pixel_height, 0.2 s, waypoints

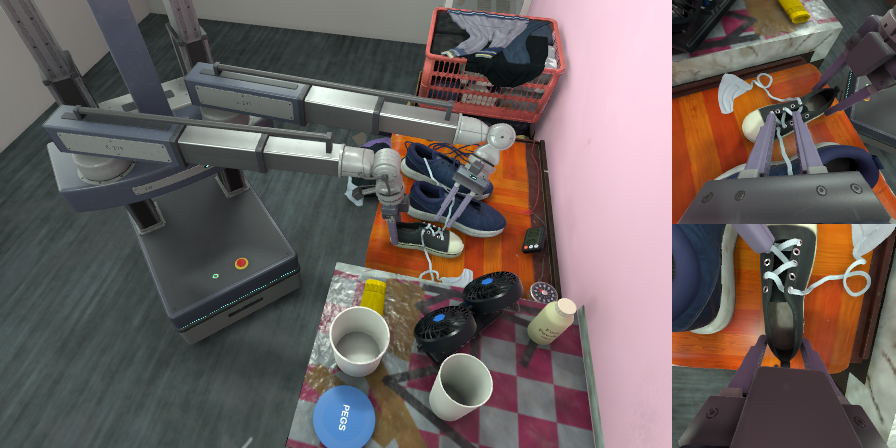R 157 880 642, 20 98 -6, -25 0 -97, 49. L 273 823 638, -48 74 -48, -82 -19 54, 24. Camera 912, -1 80 61, 100 1 0

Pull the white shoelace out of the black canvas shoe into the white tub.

R396231032500500500490 L443219088500500499500
